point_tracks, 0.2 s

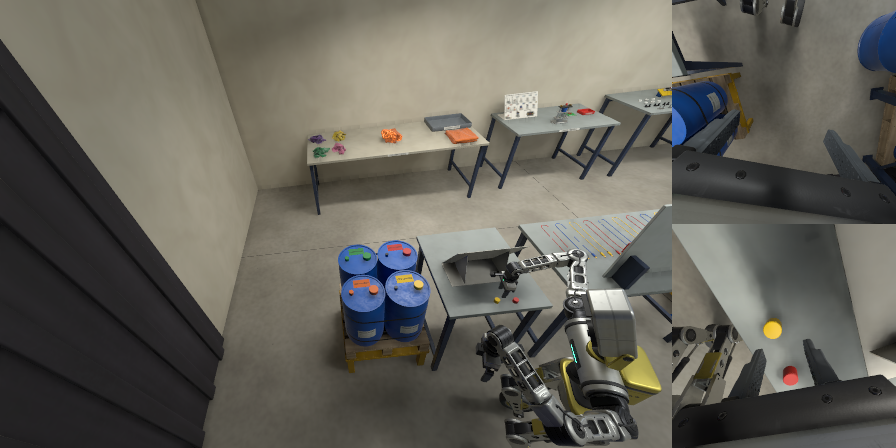R 964 392 1622, 9 74 66, 13 -67 73, 50. L 560 528 1064, 9 74 66, -31 65 -69, 110. Base. Camera 1532, -9 -74 -66
0: (508.0, 278.0, 1.542)
1: (503.4, 295.9, 1.596)
2: (499.6, 285.7, 1.647)
10: (491.4, 347.7, 0.985)
11: (483.5, 379.6, 1.019)
12: (481.5, 345.5, 1.109)
base: (0.000, 0.000, 0.000)

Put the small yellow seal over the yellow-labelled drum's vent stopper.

0: (506.2, 279.9, 1.534)
1: (501.5, 297.8, 1.588)
2: (497.9, 287.5, 1.639)
10: (491.5, 347.7, 0.985)
11: (483.6, 379.6, 1.019)
12: (481.6, 345.5, 1.109)
